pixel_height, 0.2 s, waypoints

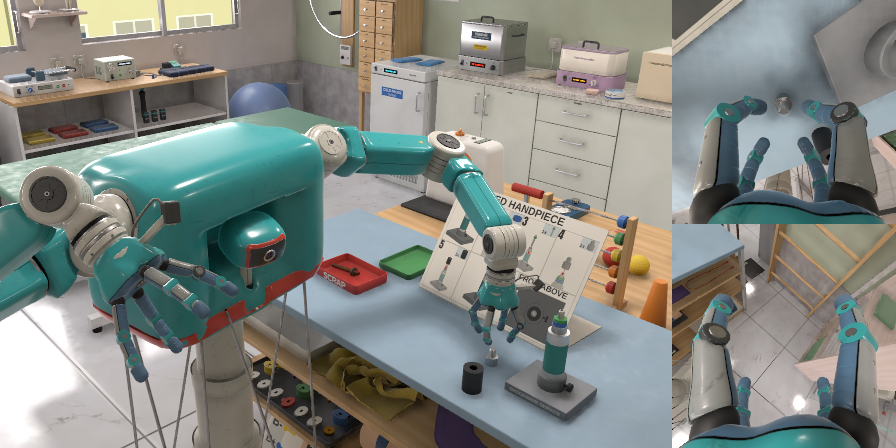R -173 423 684, 71 64 -29, -59 31 -74, 126, tips 0 -73 123, 72 0 123, 0 72 123, -72 0 123. L 341 790 1262, 0 100 0, 83 0 -56, 53, tips 0 33 123, 33 0 123, 0 -33 123, -33 0 123. Base. Camera 869, 0 39 92, 100 0 0

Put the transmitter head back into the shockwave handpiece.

R185328446500500500500m500500500 L491355021500500500485t500491499i490500499m500509499r509500499 B500500500
